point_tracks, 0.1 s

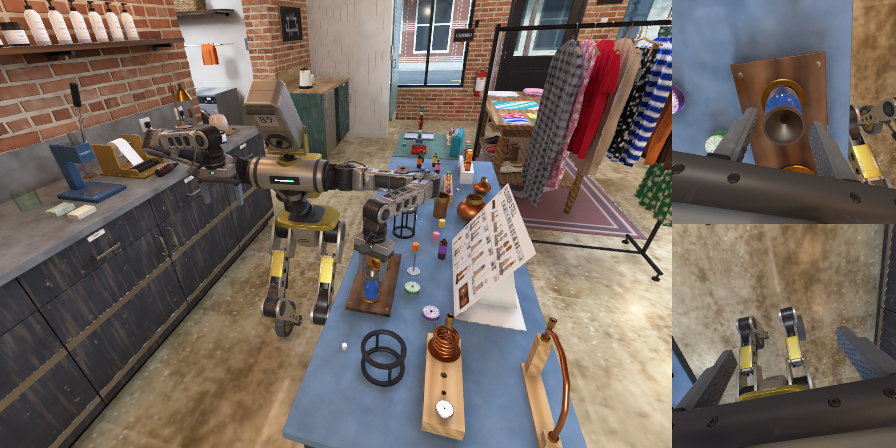R -370 -77 1072, 4 86 51, -97 -8 22, 110. L 110 149 994, -1 89 46, -80 -28 53, 58. Base. Camera 751, -4 -86 -51
0: (214.3, 164.9, 1.010)
1: (240.7, 200.8, 1.058)
2: (205.3, 198.2, 1.086)
10: (373.4, 237.8, 0.938)
11: (360.3, 267.4, 1.014)
12: (382.1, 276.5, 0.973)
base: (0.000, 0.000, 0.000)

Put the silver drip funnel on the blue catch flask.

0: (214.3, 164.9, 1.010)
1: (240.7, 200.8, 1.058)
2: (205.3, 198.1, 1.086)
10: (373.4, 237.5, 0.938)
11: (360.2, 267.1, 1.014)
12: (382.2, 276.3, 0.972)
